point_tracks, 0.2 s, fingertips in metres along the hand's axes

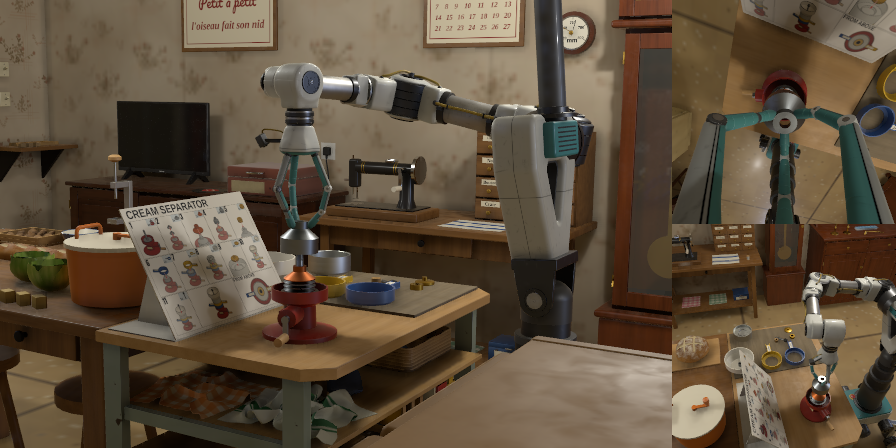R -77 -3 1973, -1 99 14, 68 -10 73, 30, tips 0 -20 198, 19 12 199, -19 12 199. Base. Camera 526, 1 -99 -14
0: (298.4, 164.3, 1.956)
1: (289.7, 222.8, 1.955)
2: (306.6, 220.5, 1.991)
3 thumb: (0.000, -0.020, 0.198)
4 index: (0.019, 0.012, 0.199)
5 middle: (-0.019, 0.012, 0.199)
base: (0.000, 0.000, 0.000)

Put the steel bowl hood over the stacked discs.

0: (298.2, 177.2, 1.960)
1: (292.0, 235.3, 1.964)
2: (303.9, 233.5, 1.989)
3 thumb: (0.000, 0.003, 0.190)
4 index: (-0.017, -0.008, 0.182)
5 middle: (0.018, -0.006, 0.182)
